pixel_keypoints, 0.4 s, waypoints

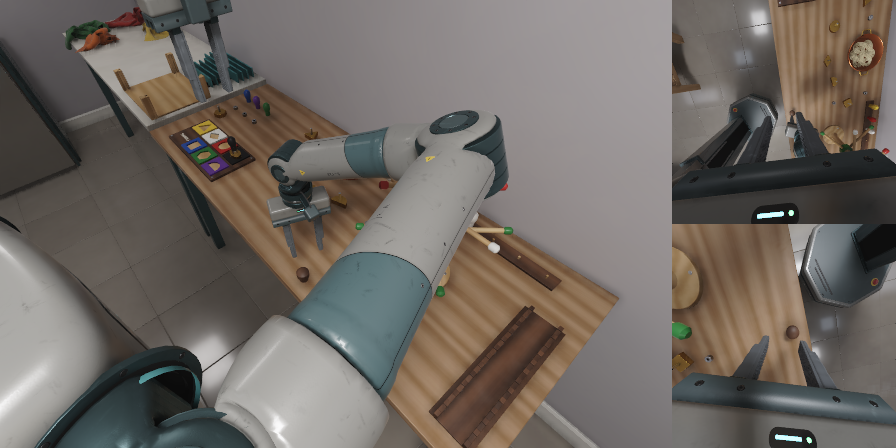R -72 58 872, 6 68 73, -95 26 -17, 55. L -228 -251 659, 5 68 73, 76 -50 41, 44. Base. Camera 803, -5 -67 -74

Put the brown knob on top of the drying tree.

R458515552478554547450566547 L355191500 B500500500
